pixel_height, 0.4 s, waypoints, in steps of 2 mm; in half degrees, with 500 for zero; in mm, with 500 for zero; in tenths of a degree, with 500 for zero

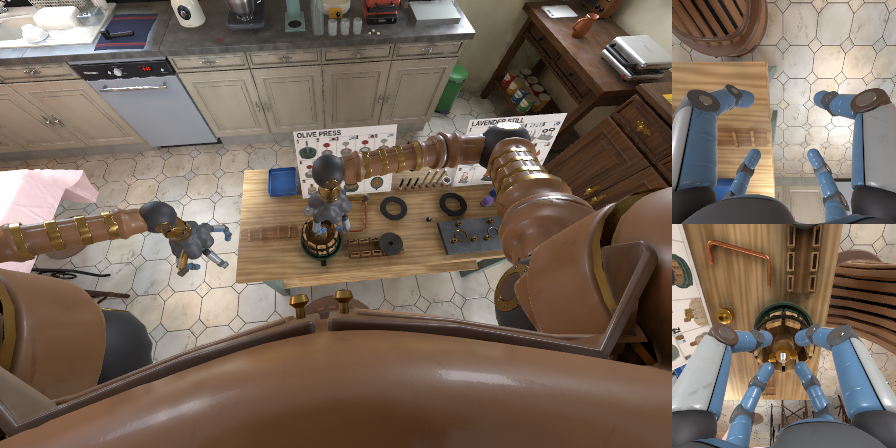R -18 735 351, -1 100 0, -63 0 -78, 53, tips 0 -37 178, 36 -1 178, 1 36 178, -37 1 178. L -451 809 263, 0 100 0, -63 0 -78, 118, tips 0 69 179, 68 0 179, 0 -69 179, -69 0 179. Base. Camera 1742, 0 91 42, 100 0 0

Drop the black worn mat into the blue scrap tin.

R357218509499492499537t500482501i518501501m499519501r482498500 L211251466500499500501i499500500m500500500r501500500 B500500500
